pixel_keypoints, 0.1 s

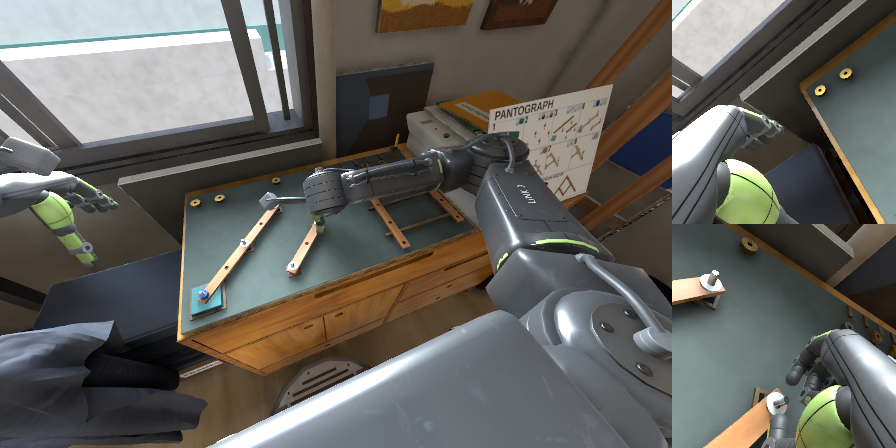R -45 -7 593, -1 63 78, -10 -78 62, 17, tips 17 25 106, 17 69 108, 7 44 74, -10 40 66, -21 39 59. L -385 8 364, 0 63 78, 36 72 -59, 96, tips 15 12 123, 21 -106 124, 4 -106 125, -13 -107 122, -28 -104 102. Base. Head -21 51. Camera 495, 0 -63 -78

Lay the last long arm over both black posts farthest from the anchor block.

R478438485483500483481481492t499500500i500500500m500500500r500500499l500500500 L182416500 B500500500 E501500
